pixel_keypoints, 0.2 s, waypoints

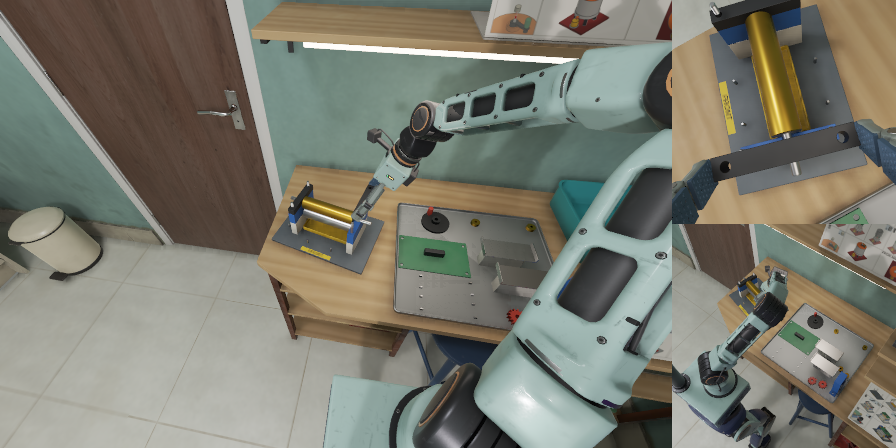R 78 -65 755, -38 45 81, 41 -71 58, 123. Base. Camera 737, 0 -64 -77

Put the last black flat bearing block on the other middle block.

R552423502519488506536440498 B500500500
